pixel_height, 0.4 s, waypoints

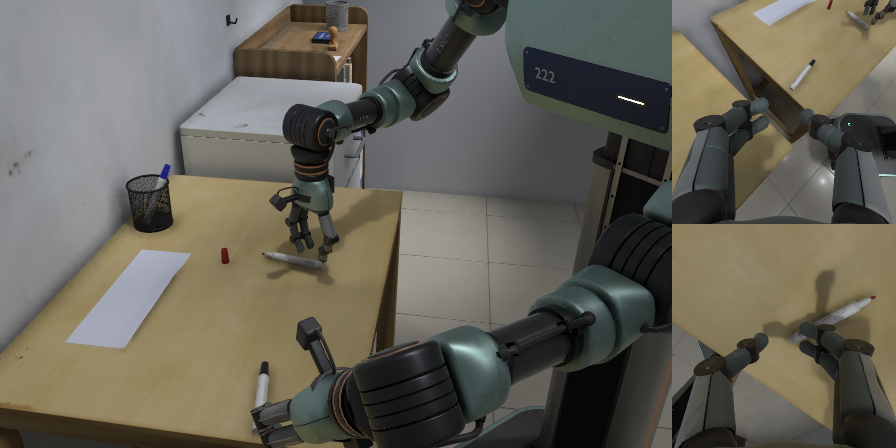R -42 626 1039, 1 100 0, -64 1 77, 34, tips 0 -26 146, 12 25 147, -12 25 147. L -45 511 517, -42 67 62, 82 -1 57, 34, tips 0 27 146, 12 -25 147, -12 -25 147. Camera 690, 0 48 88, 100 0 0

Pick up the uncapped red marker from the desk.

R292234075501563500501t500500500i500500500m500500500 L294409179500500500499t500500500i500500500m500500500
